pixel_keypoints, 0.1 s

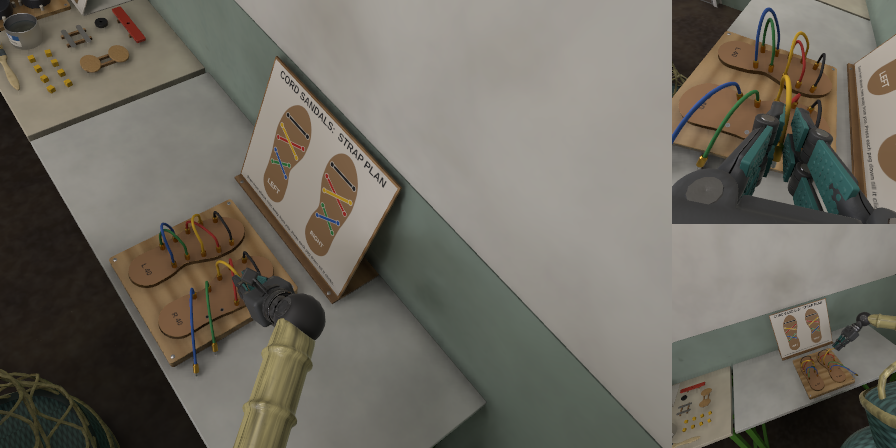R -179 123 1191, -51 -16 84, 79 -46 40, 10. Base. Camera 1206, 8 -56 -82

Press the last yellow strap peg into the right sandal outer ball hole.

R437602530409584529417576525 B500500500
